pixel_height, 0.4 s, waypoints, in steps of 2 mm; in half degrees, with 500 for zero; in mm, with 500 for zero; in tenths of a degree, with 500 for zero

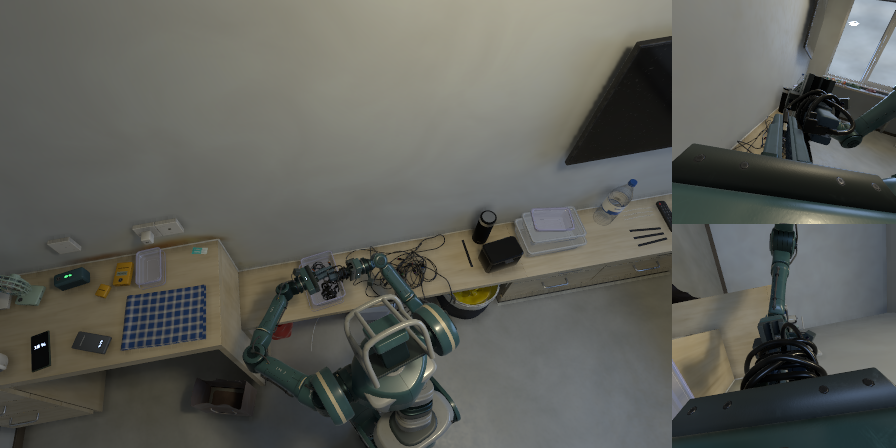R -130 1673 722, -92 -7 -38, 9 -100 -2, 10. L -139 1688 764, 90 -1 44, 44 0 -90, 6. Base. Camera 1998, -6 86 50, 100 7 0

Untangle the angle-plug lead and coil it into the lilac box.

R331277164501502502508 L328269154500499502513 B500500500
